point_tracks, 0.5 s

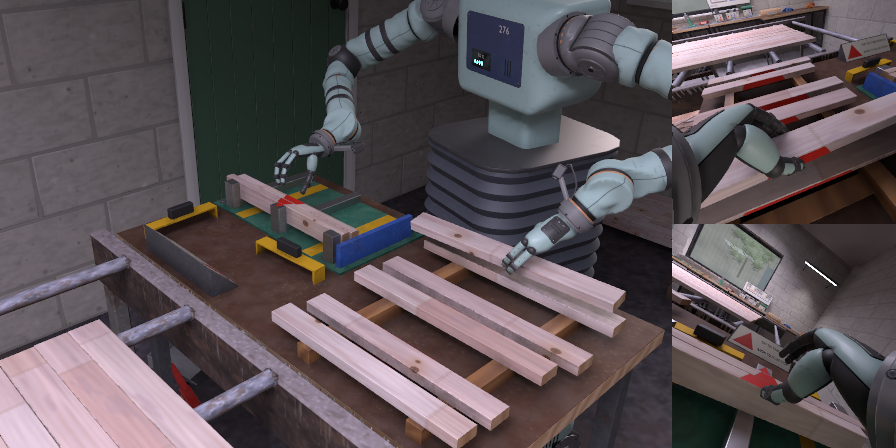R -94 -86 1523, -28 95 -14, -71 -30 -63, 47, tips 13 10 105, 17 70 105, 3 70 106. L 323 60 1242, -35 52 78, 69 -43 59, 36, tips 12 -15 105, 17 -63 105, 3 -64 105. Base. Camera 705, 1 -89 -45
0: (307.6, 133.0, 1.540)
1: (303.6, 188.8, 1.545)
2: (280.6, 178.7, 1.502)
3: (0.013, 0.010, 0.105)
4: (0.017, 0.070, 0.105)
5: (0.003, 0.070, 0.106)
10: (554.5, 222.0, 1.148)
11: (522.9, 249.6, 1.258)
12: (506.3, 263.7, 1.226)
13: (0.012, -0.015, 0.105)
14: (0.017, -0.063, 0.105)
15: (0.003, -0.064, 0.105)
base: (0.000, 0.000, 0.000)

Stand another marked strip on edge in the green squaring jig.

0: (276.9, 118.7, 1.570)
1: (277.6, 173.7, 1.578)
2: (253.7, 165.5, 1.536)
5: (0.003, 0.070, 0.105)
10: (495.8, 220.3, 1.107)
11: (471.2, 242.8, 1.221)
12: (458.9, 257.5, 1.202)
13: (0.017, -0.055, 0.088)
14: (0.017, -0.036, 0.096)
15: (0.003, -0.049, 0.101)
